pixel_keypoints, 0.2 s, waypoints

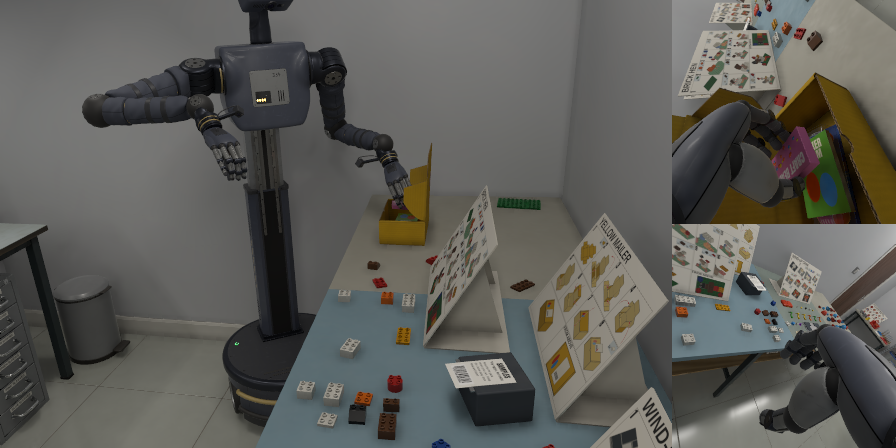R -267 -130 1458, 19 97 16, 54 3 -84, 67, tips 15 6 125, 21 88 125, 4 88 125, -13 89 121, -28 90 109. L 224 -75 1887, 41 89 22, 8 -27 96, 43, tips 15 -16 124, 21 -76 125, 4 -72 126, -13 -67 121, -28 -69 109. Base. Camera 726, -5 -93 -36

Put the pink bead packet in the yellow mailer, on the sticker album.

R389359500392426502407424497t500499500i500501500m500500500r500500500l500500500 L550433506565476502565481510t501485498i499510498m500504499r500500500l500500500 B500500500
